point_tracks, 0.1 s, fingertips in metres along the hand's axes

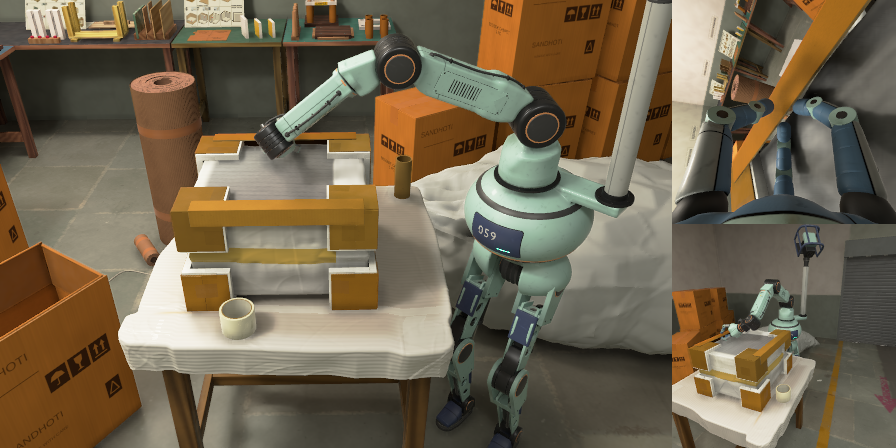R -154 -239 1731, -1 -14 99, 2 99 14, 26, tips 0 -22 146, 18 10 146, -18 10 146. Base. Camera 884, -1 -84 -54
0: (277.4, 139.2, 1.612)
1: (280.7, 130.9, 1.728)
2: (281.2, 147.2, 1.734)
3 thumb: (0.000, -0.022, 0.146)
4 index: (0.018, 0.010, 0.146)
5 middle: (-0.018, 0.010, 0.146)
base: (0.000, 0.000, 0.000)

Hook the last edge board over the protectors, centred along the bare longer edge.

0: (276.9, 138.3, 1.597)
1: (280.3, 131.2, 1.714)
2: (280.8, 149.1, 1.719)
3 thumb: (0.000, -0.023, 0.147)
4 index: (0.020, 0.011, 0.146)
5 middle: (-0.020, 0.011, 0.147)
base: (0.000, 0.000, -0.001)
